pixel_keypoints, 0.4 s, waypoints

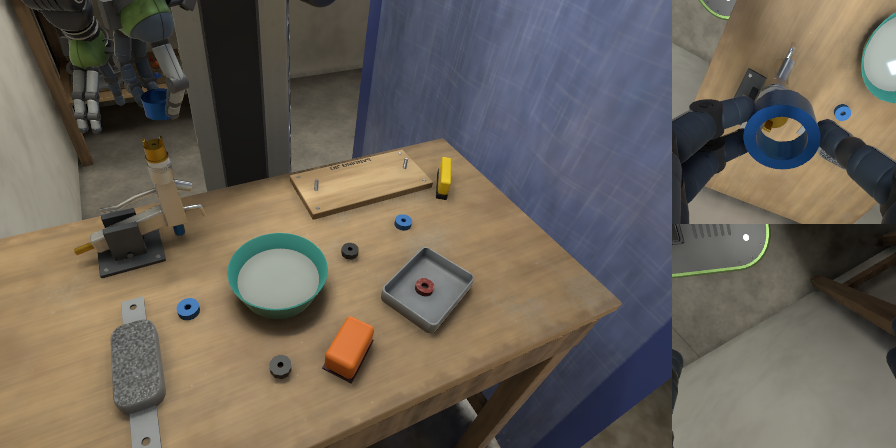R -451 -222 841, -6 83 56, 4 56 -82, 126, tips 0 -75 146, 12 74 147, -12 74 147. L -239 -168 581, -7 72 69, 76 48 -43, 36, tips 0 27 145, 12 -26 146, -12 -26 146. Camera 563, 6 -71 -70

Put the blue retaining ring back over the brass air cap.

R254233500i500500500m500500500 L286208513319351518302335507t500488497i500511497m500510498
